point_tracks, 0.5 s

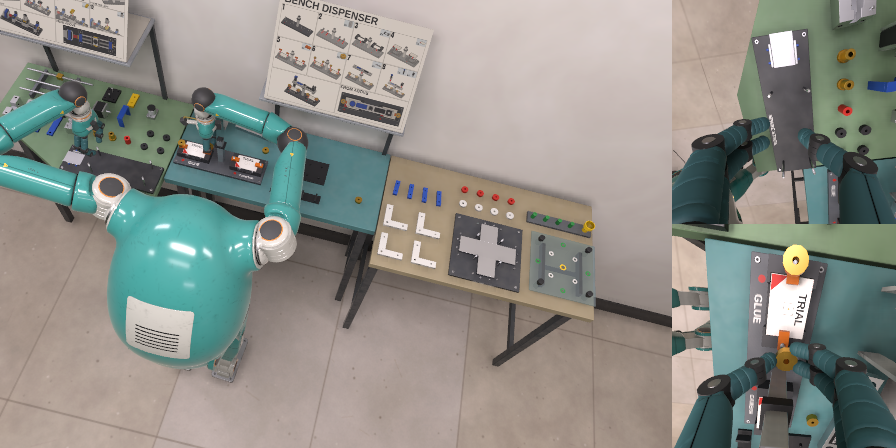R -428 -265 1900, -13 47 87, 2 -88 48, 14, tips 0 -16 144, 12 14 145, -12 17 146. L -757 -248 1758, -13 47 87, 39 -79 48, 30, tips 0 24 146, 12 -23 146, -12 -23 146. Base. Camera 2462, 13 -47 -87
0: (205.5, 122.3, 1.795)
1: (207.5, 148.7, 1.892)
2: (208.8, 140.5, 1.908)
3: (0.000, -0.016, 0.144)
4: (0.012, 0.014, 0.145)
5: (-0.012, 0.017, 0.146)
10: (83.0, 119.5, 1.653)
11: (97.7, 138.0, 1.770)
12: (88.2, 149.5, 1.746)
13: (0.000, 0.024, 0.146)
14: (0.012, -0.023, 0.146)
15: (-0.012, -0.023, 0.146)
base: (0.000, 0.000, 0.000)

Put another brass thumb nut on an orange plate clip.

0: (204.5, 123.5, 1.797)
1: (207.5, 148.1, 1.897)
2: (206.8, 143.3, 1.906)
3: (0.000, -0.005, 0.140)
4: (0.012, 0.007, 0.143)
5: (-0.012, 0.005, 0.142)
10: (83.0, 119.5, 1.653)
11: (97.7, 138.0, 1.770)
12: (88.3, 149.5, 1.746)
